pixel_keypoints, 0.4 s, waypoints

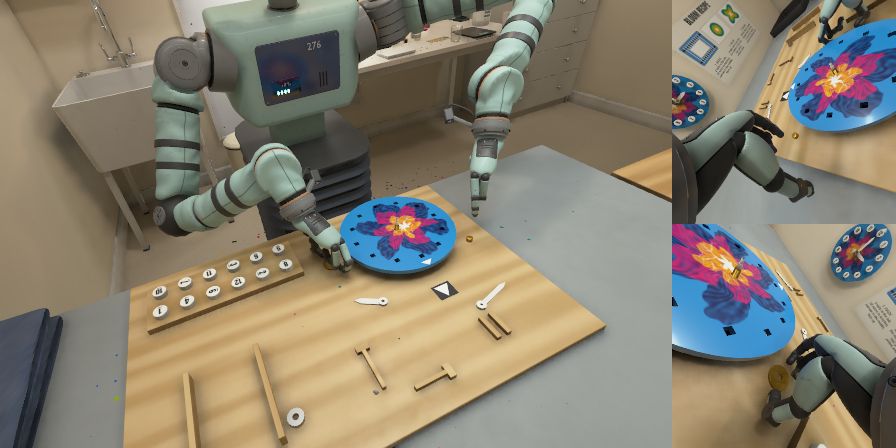R -8 76 660, 11 78 62, 68 39 -62, 27, tips 14 12 90, 13 67 92, 6 37 62. L 266 -49 679, 11 78 62, 28 -62 73, 48, tips 13 2 103, 12 -80 105, 5 -37 62. Base. Camera 480, -10 -78 -62

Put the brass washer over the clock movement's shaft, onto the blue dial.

R487485505488554502503569507t500501500i500497499m500500500 L646375500637447497637475503t500500500i500500500m500500500 B500500500
